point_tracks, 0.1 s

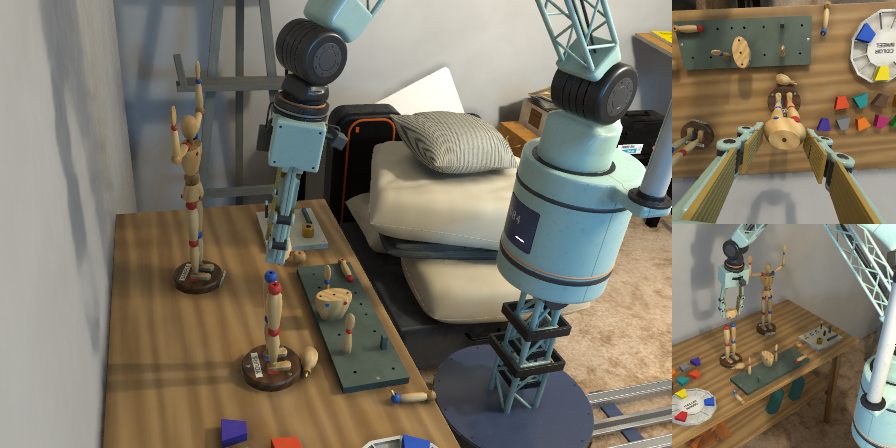R -107 28 1084, -20 87 45, 10 48 -87, 66. Camera 889, 7 -86 -50
0: (286.6, 178.4, 1.030)
1: (275.1, 227.1, 1.122)
2: (275.7, 251.1, 1.047)

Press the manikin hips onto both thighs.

0: (282.0, 188.0, 1.031)
1: (268.6, 236.4, 1.119)
2: (274.0, 259.0, 1.054)
